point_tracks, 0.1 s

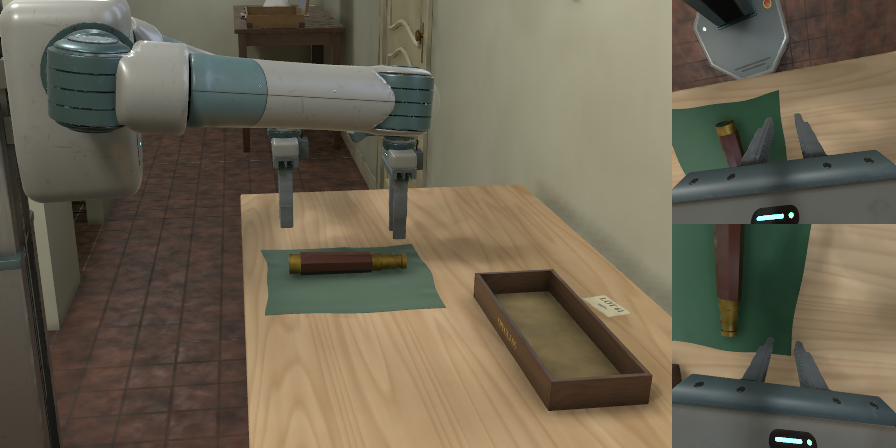R 121 9 1615, 0 95 32, -9 -32 94, 39. L -98 -13 1611, 0 94 33, -10 -33 94, 39. Base. Camera 605, 0 -94 -34
0: (397.5, 168.8, 1.576)
1: (398.7, 232.6, 1.587)
2: (393.8, 222.8, 1.643)
10: (283.7, 157.2, 1.572)
11: (284.6, 211.7, 1.639)
12: (285.9, 221.3, 1.583)
base: (0.000, 0.000, 0.000)

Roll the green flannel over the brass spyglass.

0: (397.5, 168.7, 1.577)
1: (398.6, 232.6, 1.587)
2: (393.7, 222.8, 1.643)
10: (286.2, 171.3, 1.559)
11: (286.8, 225.9, 1.626)
12: (287.8, 235.9, 1.570)
